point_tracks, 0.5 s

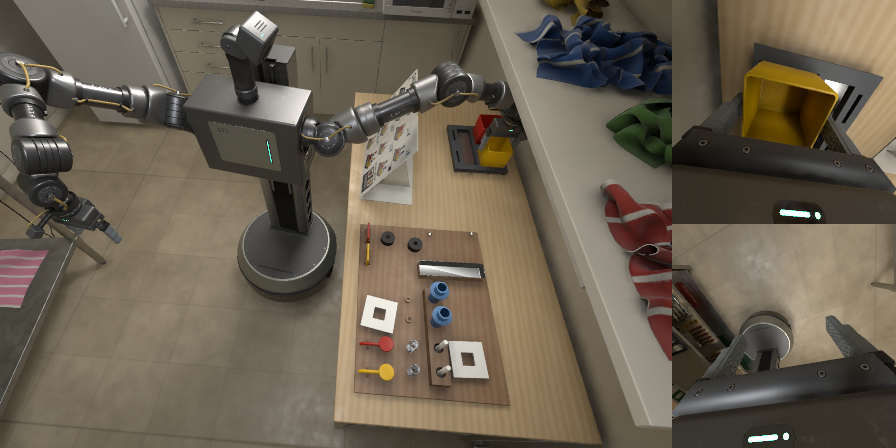R -666 29 914, -2 55 84, -97 -20 11, 110. L 606 -287 1238, -2 54 84, -100 -7 1, 100. Base. Camera 949, 2 -55 -84
0: (67.9, 208.3, 0.814)
1: (117.4, 238.2, 0.907)
2: (75.7, 228.7, 0.921)
10: (510.4, 121.6, 1.137)
11: (479.5, 146.1, 1.239)
12: (511.3, 148.1, 1.237)
base: (0.000, 0.000, 0.000)

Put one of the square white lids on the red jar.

0: (67.8, 208.4, 0.814)
1: (117.3, 238.2, 0.907)
2: (75.6, 228.7, 0.921)
10: (517.6, 109.1, 1.085)
11: (483.3, 135.6, 1.187)
12: (519.3, 137.9, 1.185)
